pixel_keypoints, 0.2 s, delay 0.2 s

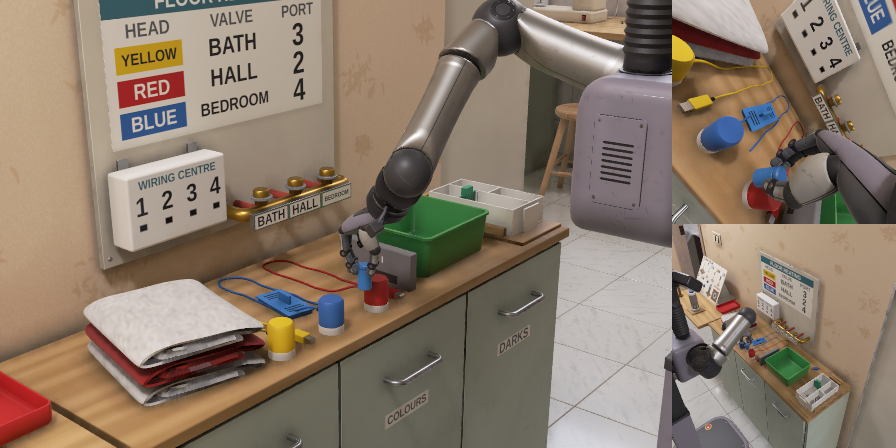R 42 68 1468, 11 89 44, -75 -21 62, 14, tips 13 24 104, 20 49 105, 5 53 106, -8 34 51. Base. Camera 619, -1 -95 -32

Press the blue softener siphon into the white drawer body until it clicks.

R552377535563480537553476531t500511497i499496498m499493497r500501497
